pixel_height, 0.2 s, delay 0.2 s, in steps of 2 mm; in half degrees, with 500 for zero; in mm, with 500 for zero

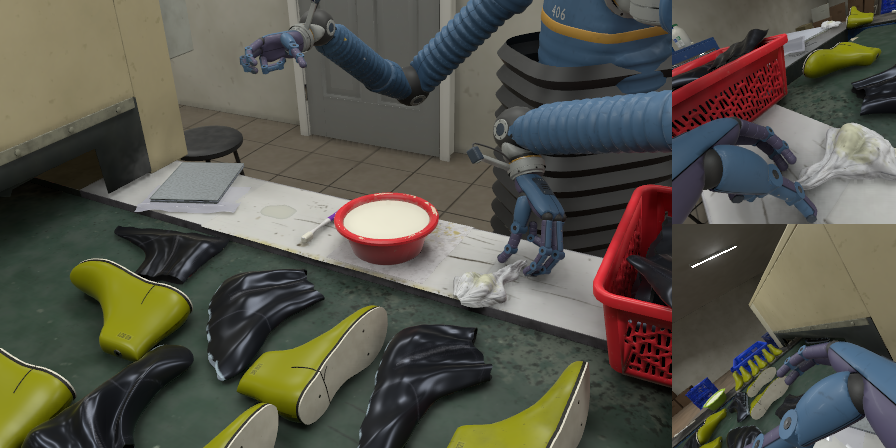R -151 415 1453, 9 18 -98, -99 -4 -10, 86, tips 15 -9 144, 24 92 142, 6 92 142, -9 31 70. L 270 670 1029, -32 91 -25, -58 2 82, 49, tips 15 -9 144, 24 -72 142, 7 -73 142, -9 -32 70. Camera 1452, -3 49 87, 100 7 0

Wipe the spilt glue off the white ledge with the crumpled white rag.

R295080513513500503474t500509498i500482500m500482500r500500500 L518253402500500500502t500500500i500498500m500499500r500500500
